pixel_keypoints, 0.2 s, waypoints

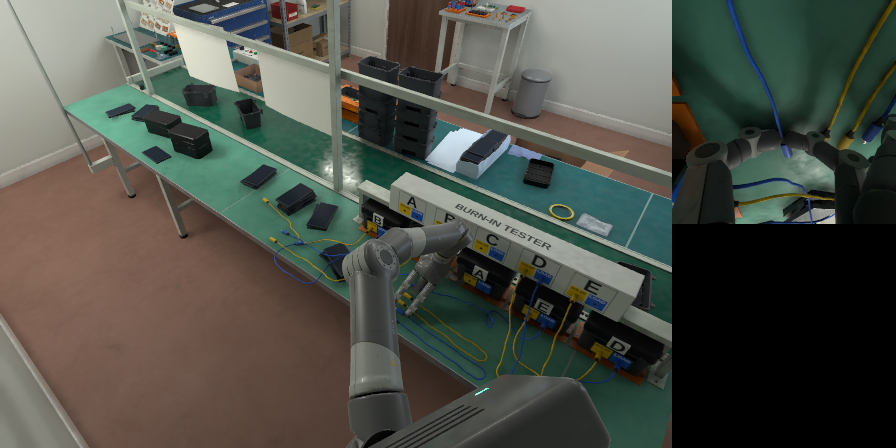R 281 216 1401, -23 66 71, -64 45 -62, 3, tips 0 -16 157, 30 125 157, 0 11 160, -30 125 157. Base. Camera 1868, -3 -74 -68

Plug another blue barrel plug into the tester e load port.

R596564500582593498581596502t500503501i500501500m500495500r500500500 B500500500
